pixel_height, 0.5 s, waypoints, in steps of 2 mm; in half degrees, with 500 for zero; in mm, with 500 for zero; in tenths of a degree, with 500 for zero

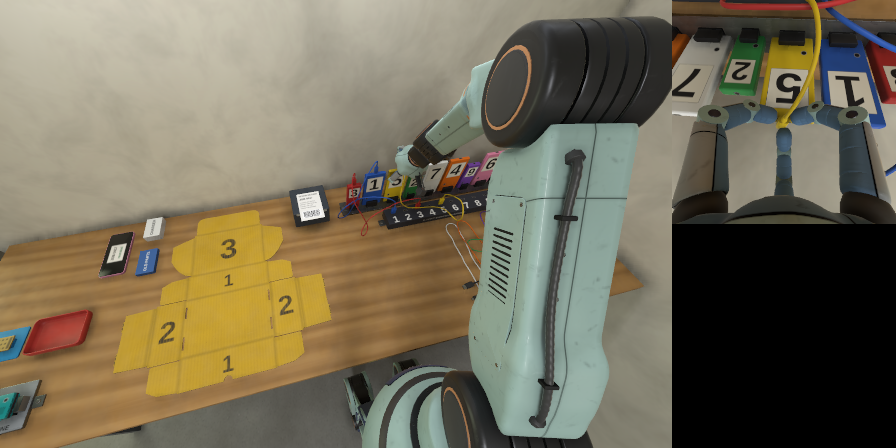R 209 573 617, -6 84 54, -95 -20 22, 17, tips 0 -17 133, 13 9 133, -14 8 129. Base. Camera 1509, 0 81 58, 100 0 0

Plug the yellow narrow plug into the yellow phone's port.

R399171466509503490501t500500500i501500500m500500503 B500500500
